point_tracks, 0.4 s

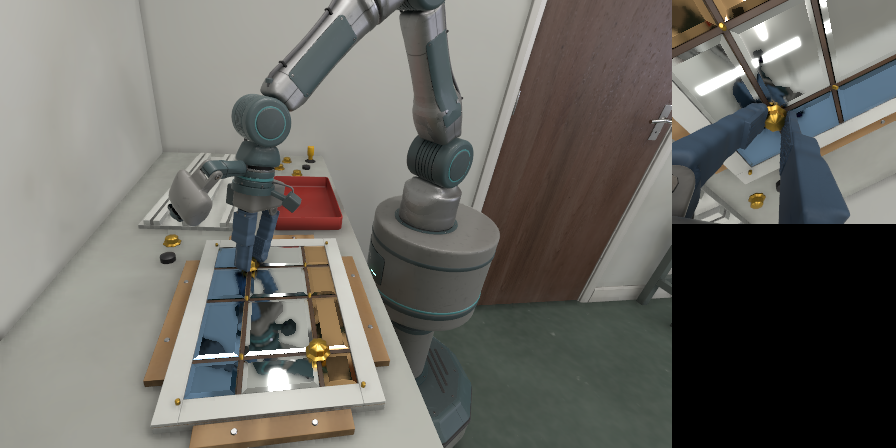R -164 68 625, -18 93 32, -50 19 -85, 22. Base. Camera 405, 8 -88 -48
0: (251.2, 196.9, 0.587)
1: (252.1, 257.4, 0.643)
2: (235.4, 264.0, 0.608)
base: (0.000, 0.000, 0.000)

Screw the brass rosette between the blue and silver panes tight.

0: (253.9, 199.8, 0.580)
1: (247.8, 259.3, 0.634)
2: (236.5, 257.8, 0.628)
